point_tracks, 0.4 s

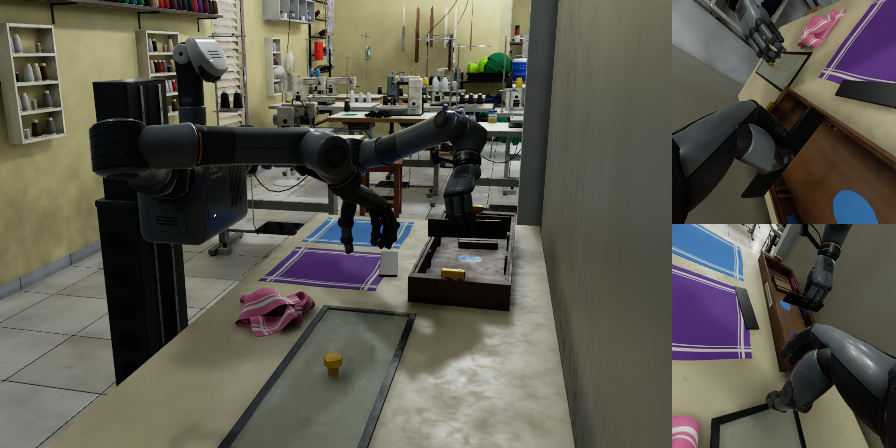R 56 38 1283, 1 97 25, 79 -16 59, 56, tips 17 11 123, 27 83 125, 6 83 124, -16 83 121. L 288 1 1473, 18 97 14, 46 -21 86, 0, tips 17 -39 123, 25 -58 124, 6 -54 124, -13 -51 120. Base. Camera 501, -1 -97 -26
0: (363.0, 183.0, 1.253)
1: (348.1, 245.3, 1.261)
2: (377.0, 238.6, 1.305)
3: (0.017, 0.011, 0.123)
4: (0.027, 0.083, 0.125)
5: (0.006, 0.083, 0.124)
6: (-0.016, 0.083, 0.121)
10: (452.3, 172.2, 1.456)
11: (461.6, 222.6, 1.482)
12: (459.0, 224.5, 1.464)
13: (0.017, -0.039, 0.123)
14: (0.025, -0.058, 0.124)
15: (0.006, -0.054, 0.124)
16: (-0.013, -0.051, 0.120)
base: (0.000, 0.000, 0.000)

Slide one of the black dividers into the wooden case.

0: (362.9, 183.0, 1.253)
1: (347.9, 245.3, 1.261)
2: (377.0, 238.6, 1.305)
10: (457.5, 180.1, 1.456)
11: (463.5, 230.8, 1.484)
12: (460.8, 232.6, 1.467)
13: (0.018, -0.061, 0.114)
14: (0.024, -0.049, 0.120)
15: (0.006, -0.045, 0.120)
16: (-0.013, -0.049, 0.119)
base: (0.000, 0.000, -0.001)
